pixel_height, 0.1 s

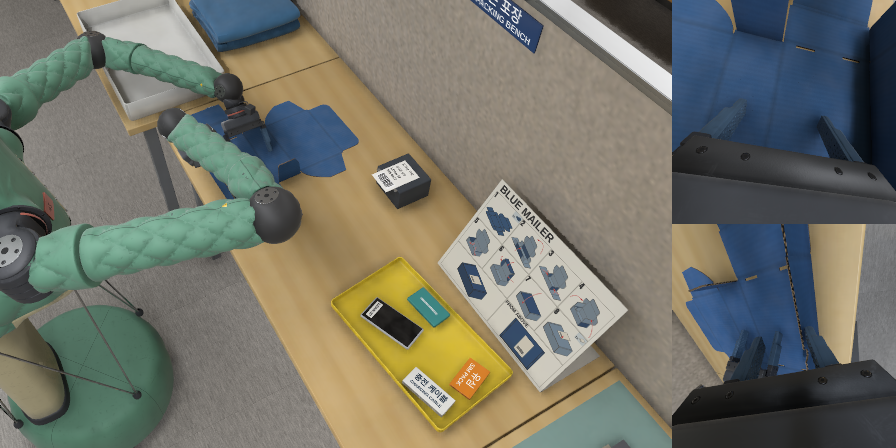R -322 1326 1243, 40 89 24, -76 46 -46, 56. L -238 1403 1343, 33 76 -57, -87 0 -50, 100. Base. Camera 1421, 1 79 61, 100 -1 0

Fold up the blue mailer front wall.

R228158084502500497499 L252156008501500501501 B500500500
